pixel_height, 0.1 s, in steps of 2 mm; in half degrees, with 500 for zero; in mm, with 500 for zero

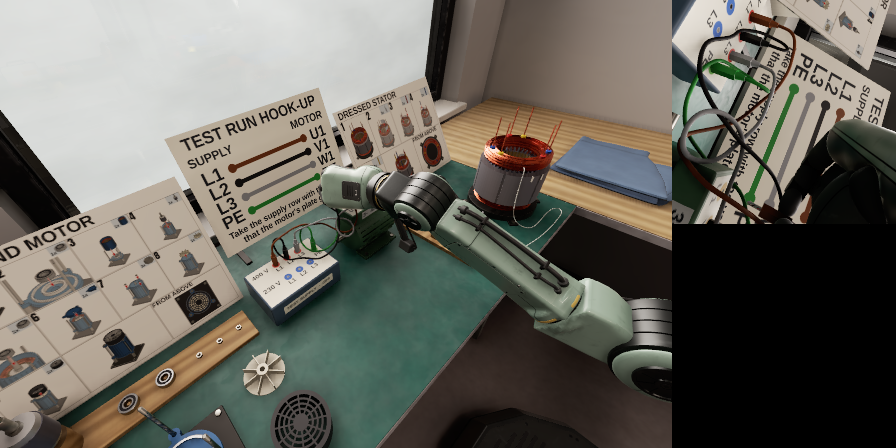R -2 373 577, 4 34 94, -100 0 4, 0, tips 23 42 128, 25 66 131, 8 54 76, -14 51 68. Camera 1362, -4 65 76, 100 7 0

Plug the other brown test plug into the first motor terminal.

R345184492504500498500t500502499i501497498m500499503r500499503
